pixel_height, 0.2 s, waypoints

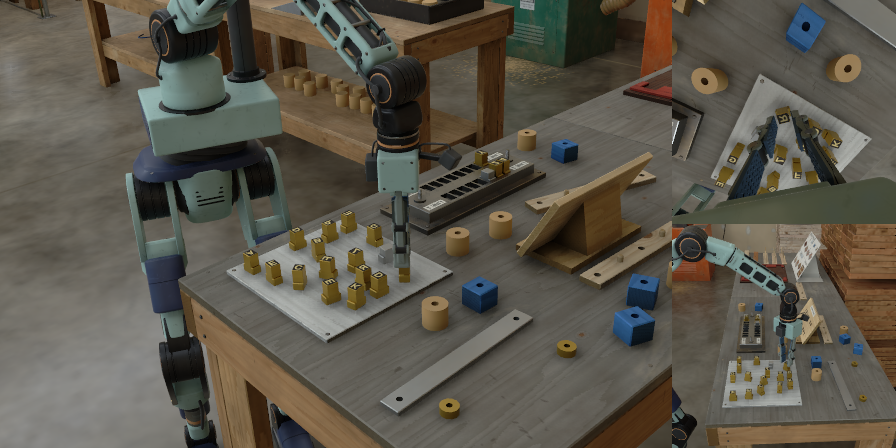R 62 648 1115, 0 100 0, -11 0 -99, 27. Base. Camera 704, -3 47 88, 100 7 0

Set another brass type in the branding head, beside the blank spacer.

R402255044500500500500 B500500500
